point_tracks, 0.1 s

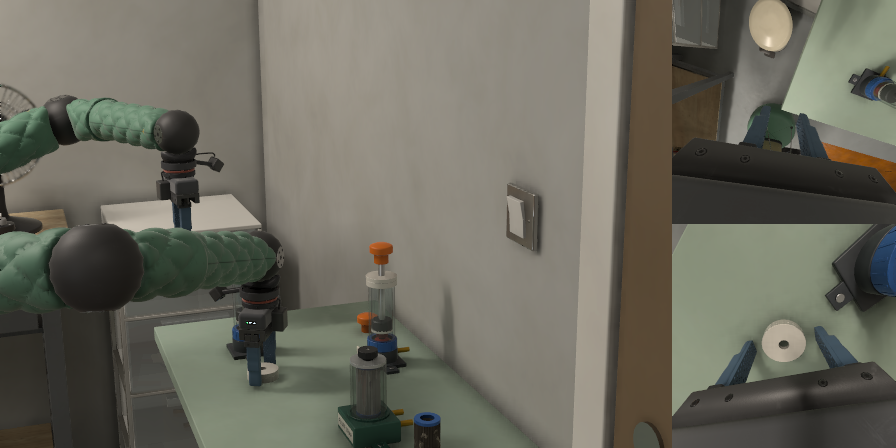R -130 256 1839, 2 97 25, 21 -25 94, 82. L -309 20 2098, 2 97 25, 40 22 -89, 38. Camera 724, -2 -97 -25
0: (259.2, 303.5, 1.808)
1: (253.5, 379.0, 1.790)
2: (269.5, 357.0, 1.887)
10: (178.5, 174.9, 2.068)
11: (185.9, 236.4, 2.072)
12: (178.2, 229.9, 2.123)

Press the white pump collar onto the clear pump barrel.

0: (259.5, 303.9, 1.809)
1: (257.0, 374.9, 1.810)
2: (266.8, 361.4, 1.868)
10: (178.5, 175.0, 2.068)
11: (186.0, 236.5, 2.072)
12: (178.2, 230.0, 2.123)
